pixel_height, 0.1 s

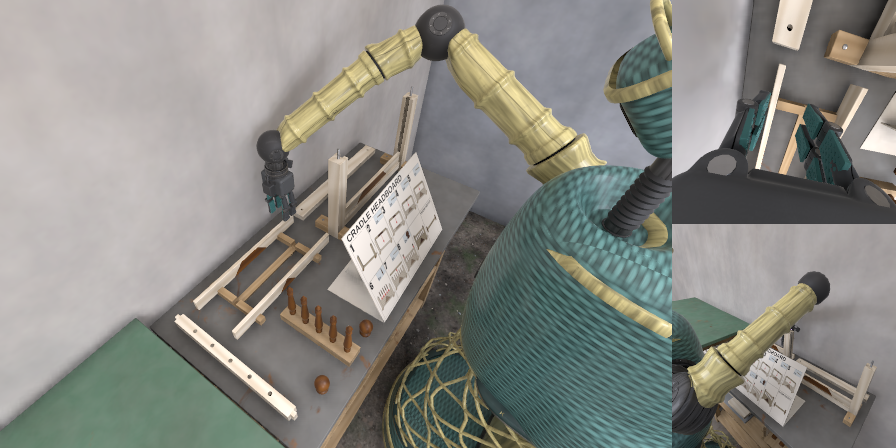R -153 789 788, 1 100 1, 80 0 -60, 46. Base. Camera 919, 1 74 68, 100 -2 0

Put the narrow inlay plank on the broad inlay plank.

R268217129500498500500
